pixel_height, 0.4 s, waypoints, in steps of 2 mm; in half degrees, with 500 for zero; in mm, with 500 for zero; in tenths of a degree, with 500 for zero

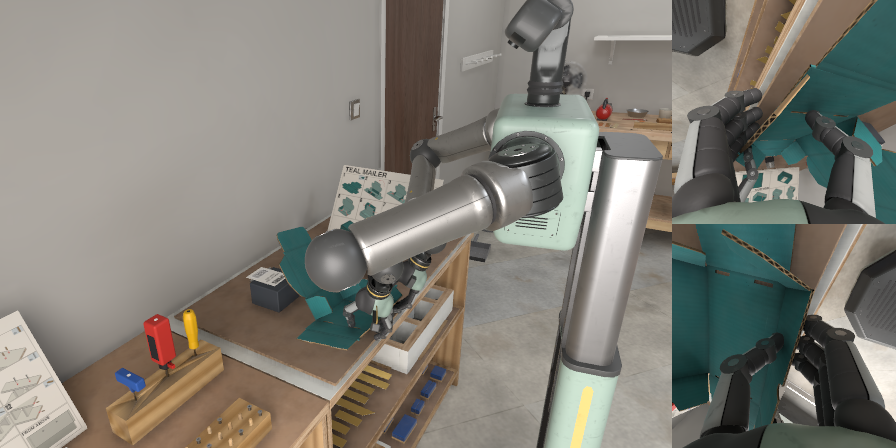R 138 774 1175, -44 90 5, 88 44 -14, 0, tips 0 -8 145, 23 14 149, 0 7 146, -23 0 144. L 52 741 1032, -19 92 34, -97 -23 7, 50, tips 0 35 145, 23 -33 147, 0 -33 147, -23 -37 147. Base. Camera 1654, -1 40 92, 100 3 0

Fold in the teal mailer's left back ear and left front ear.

R393305437501498498500t500530480i500477489m500483491r500491495 L362311471491450481501t500501500i500500500m500500500r500513497 B500500500
